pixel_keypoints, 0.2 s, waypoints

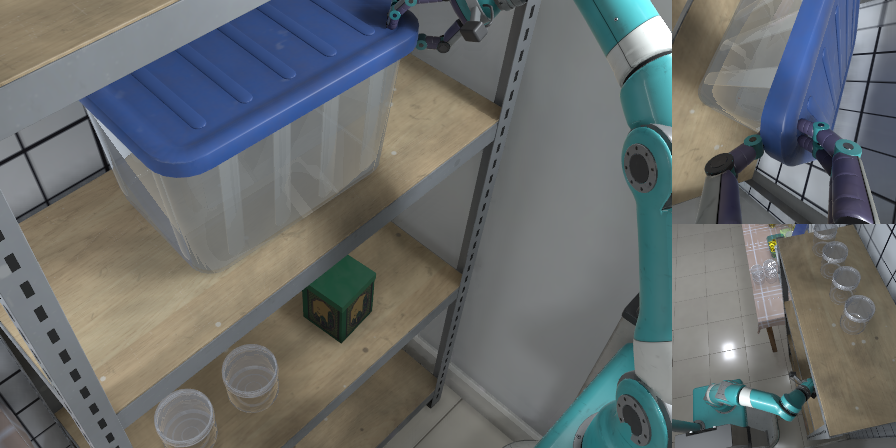R 87 -248 924, -82 26 51, -54 -60 -58, 24, tips 0 -18 121, 10 19 123, -10 20 123. Camera 785, 1 -64 -77

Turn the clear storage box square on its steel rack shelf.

R655150499574221495562196504t500519492i500486495m500480491
